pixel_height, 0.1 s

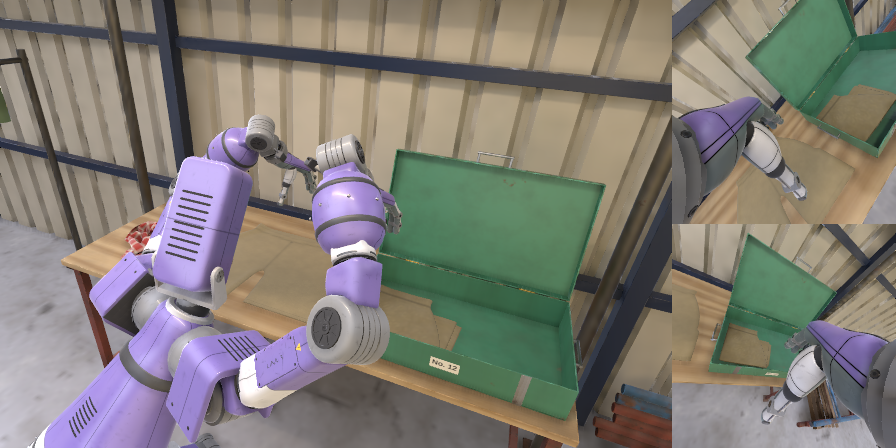R 86 447 771, 0 100 0, 74 0 67, 96, tips 15 -12 123, 21 106 124, 4 106 125, -13 107 122. L -86 512 1081, 0 100 0, -74 0 -67, 96, tips 15 12 123, 21 -106 124, 4 -106 125, -13 -107 122. Base. Camera 947, 2 48 87, 100 -4 0

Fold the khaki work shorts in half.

R367233500 L297195435 B496535483
